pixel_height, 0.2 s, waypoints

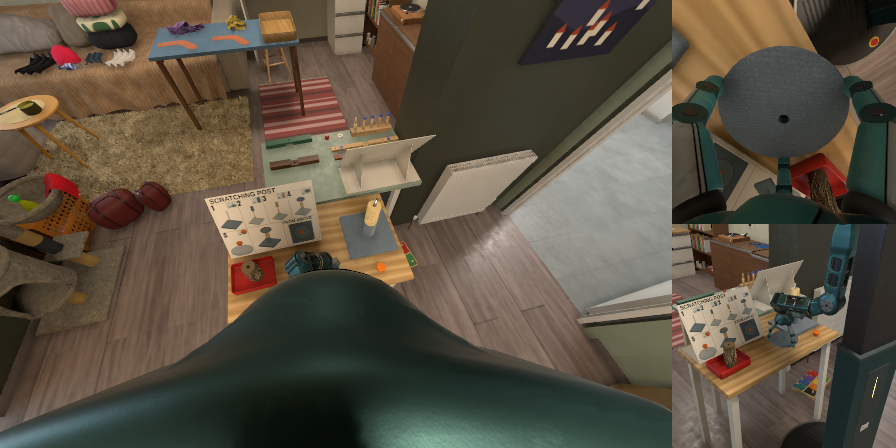R -57 883 271, 0 100 0, -81 0 -58, 142, tips 0 -80 153, 68 39 153, -68 39 154. Base. Camera 971, 0 87 50, 100 0 0

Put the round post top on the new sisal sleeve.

R326265130500501500485t500507502i488494503m512494503
